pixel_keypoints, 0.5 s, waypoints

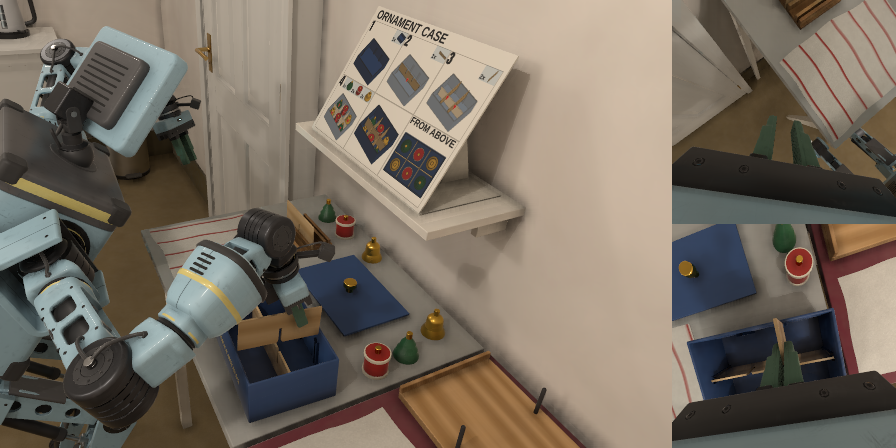R -66 173 999, 22 76 61, 42 49 -76, 3. L -409 -183 1508, 31 89 34, -36 44 -82, 22. Base. Camera 1587, 7 -85 -52

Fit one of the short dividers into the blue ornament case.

R437599515458657514461666518 L335339500
